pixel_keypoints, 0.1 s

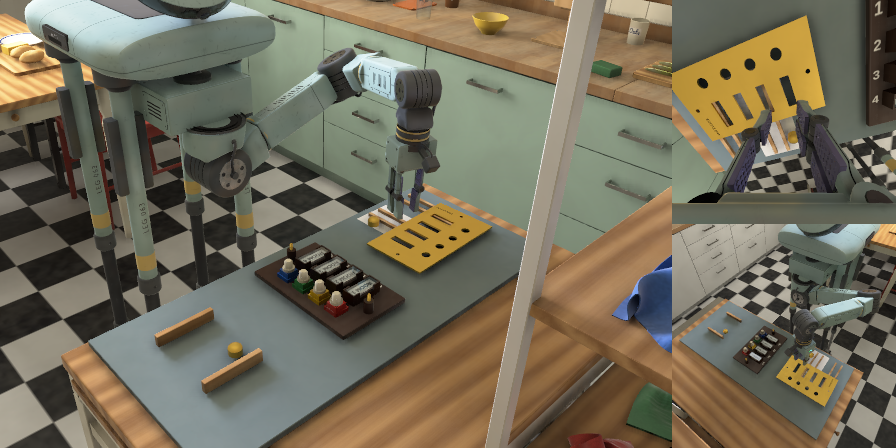R 139 -40 1335, -4 84 55, -91 20 -37, 31. Base. Camera 770, 1 -85 -53

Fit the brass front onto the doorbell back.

R588392519591465520574477514 B500500500
